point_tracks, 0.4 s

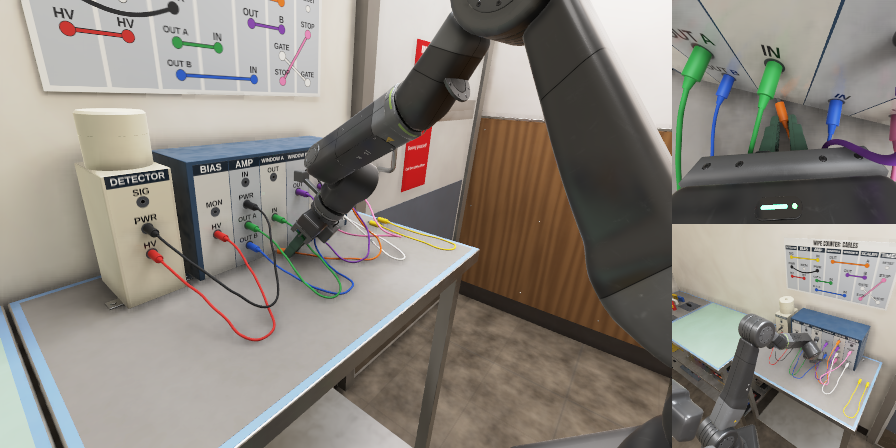R -96 56 760, -58 65 49, 38 -32 87, 12. Base. Camera 345, 3 -93 -36
0: (322.2, 212.4, 0.701)
1: (287.9, 251.0, 0.746)
2: (295.1, 245.5, 0.774)
base: (0.000, 0.000, 0.000)

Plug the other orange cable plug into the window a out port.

0: (334.5, 183.2, 0.667)
1: (300.1, 223.6, 0.722)
2: (305.0, 220.8, 0.739)
